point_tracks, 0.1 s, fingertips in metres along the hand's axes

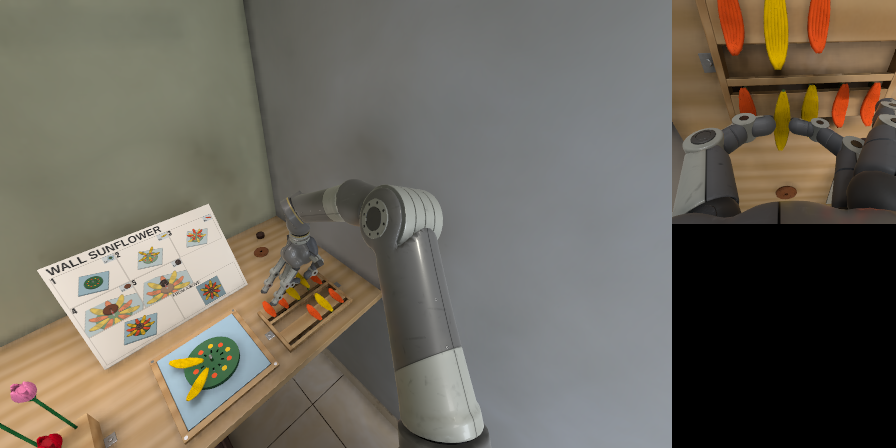R -115 187 932, -4 82 57, -77 34 -54, 15, tips 0 -23 158, 30 119 162, 0 16 159, -30 118 162. Base. Camera 751, 0 -80 -60
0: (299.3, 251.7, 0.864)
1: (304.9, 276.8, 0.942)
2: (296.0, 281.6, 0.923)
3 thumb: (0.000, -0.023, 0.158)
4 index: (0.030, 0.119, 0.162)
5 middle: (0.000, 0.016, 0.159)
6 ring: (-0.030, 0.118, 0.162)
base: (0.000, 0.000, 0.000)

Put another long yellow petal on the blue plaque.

0: (291.6, 249.2, 0.835)
1: (296.2, 276.1, 0.909)
2: (290.7, 278.9, 0.899)
3 thumb: (0.000, -0.013, 0.153)
4 index: (0.030, 0.111, 0.168)
5 middle: (0.000, 0.003, 0.153)
6 ring: (-0.030, 0.110, 0.168)
